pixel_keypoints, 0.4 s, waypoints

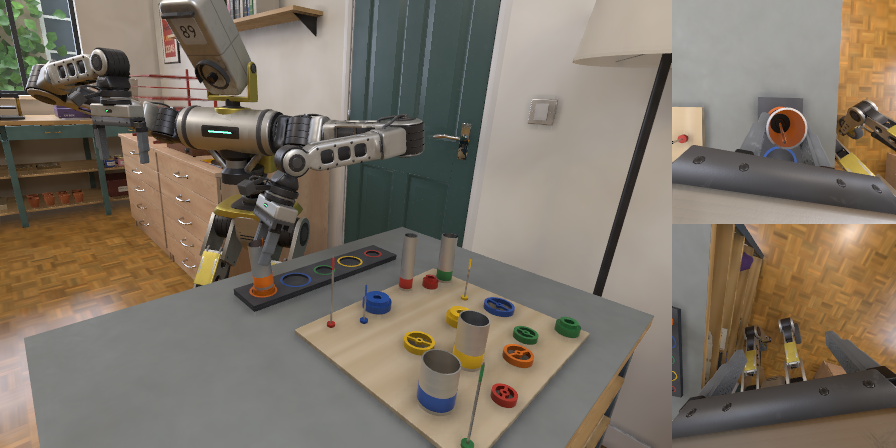R -514 -164 921, -3 95 32, -95 -13 27, 110. L -160 66 801, -34 93 12, -50 -29 82, 41. Base. Camera 427, 4 -95 -32

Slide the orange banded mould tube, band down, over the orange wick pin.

R281321498311401498268395498 L442410466420489465429499474 B500500500
